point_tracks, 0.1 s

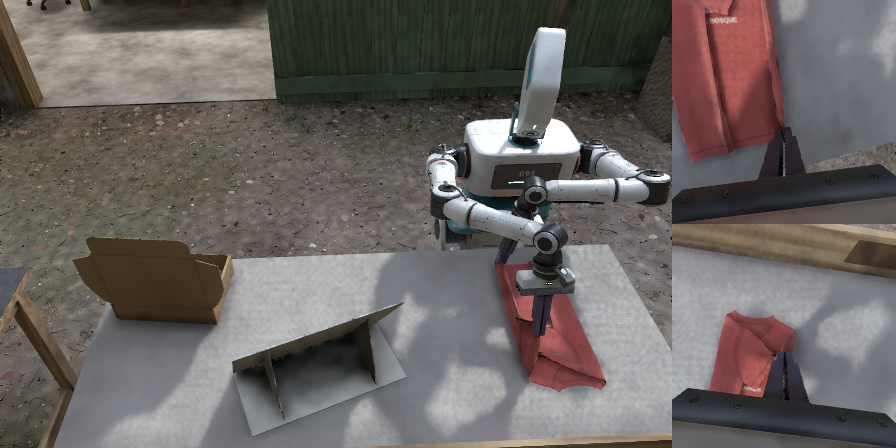R 518 270 1373, 5 91 42, -100 5 0, 3. L 510 108 1656, -18 78 59, -98 -12 -13, 4. Base. Camera 2045, -2 -75 -66
0: (543.0, 288.4, 1.322)
1: (542.2, 328.3, 1.373)
2: (533.0, 328.8, 1.373)
10: (515.0, 227.7, 1.585)
11: (496.6, 257.6, 1.654)
12: (504.1, 258.5, 1.657)
base: (0.000, 0.000, 0.000)

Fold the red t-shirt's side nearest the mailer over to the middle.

0: (551.8, 288.1, 1.322)
1: (550.7, 328.1, 1.372)
2: (541.5, 328.6, 1.372)
10: (518.7, 227.6, 1.586)
11: (499.3, 257.3, 1.655)
12: (506.5, 258.4, 1.658)
